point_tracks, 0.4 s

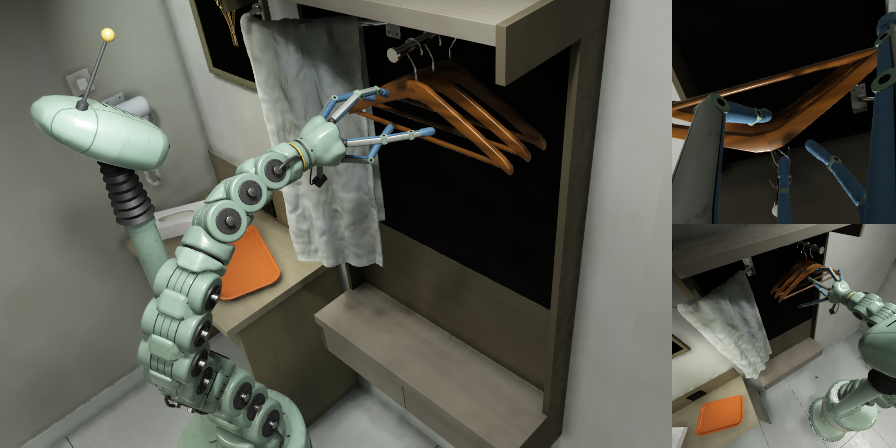R 91 -220 1213, 74 -47 48, -36 -88 -30, 58, tips 0 -35 191, 138 -45 166, 21 28 192, -21 29 192, -137 -44 167. Camera 1503, -15 -79 -59
0: (336.2, 134.5, 1.155)
1: (388.5, 128.7, 1.225)
2: (375.0, 91.2, 1.201)
3: (0.000, -0.035, 0.191)
4: (0.138, -0.045, 0.166)
5: (0.021, 0.028, 0.192)
6: (-0.021, 0.029, 0.192)
7: (-0.137, -0.044, 0.167)

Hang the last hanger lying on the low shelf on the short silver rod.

0: (326.0, 154.0, 1.156)
1: (377.2, 155.9, 1.233)
2: (367.5, 117.5, 1.215)
3: (0.000, -0.036, 0.191)
4: (0.139, -0.045, 0.165)
5: (0.020, 0.028, 0.192)
6: (-0.021, 0.028, 0.192)
7: (-0.138, -0.045, 0.166)
